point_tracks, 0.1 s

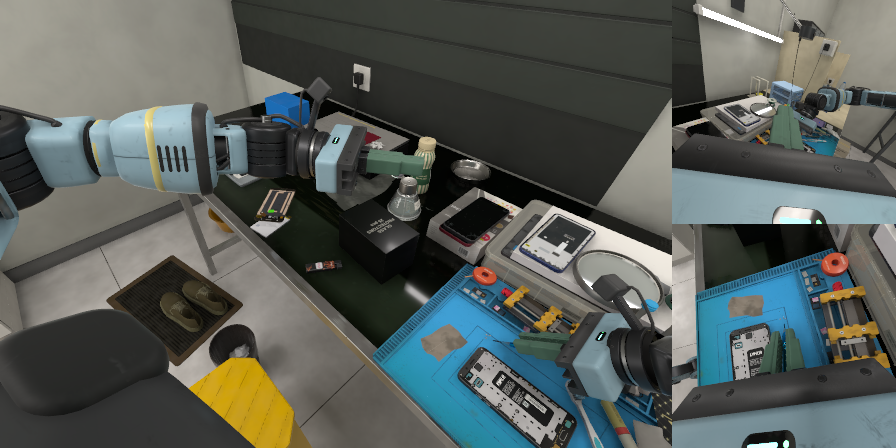R 292 182 484, -43 21 88, 77 -41 48, 7. L 104 -77 420, 97 15 -18, -23 64 -73, 0. Base. Camera 507, 0 -75 -66
0: (622.2, 354.3, 0.379)
1: (521.5, 347.7, 0.478)
2: (530.1, 337.1, 0.491)
10: (325.6, 154.7, 0.441)
11: (412.8, 168.6, 0.413)
12: (413.5, 161.1, 0.428)
base: (0.000, 0.000, 0.000)

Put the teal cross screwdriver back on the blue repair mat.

0: (621.2, 361.4, 0.383)
1: (522.2, 353.2, 0.483)
2: (529.9, 343.6, 0.495)
10: (325.7, 154.8, 0.441)
11: (412.9, 168.8, 0.413)
12: (413.7, 161.1, 0.428)
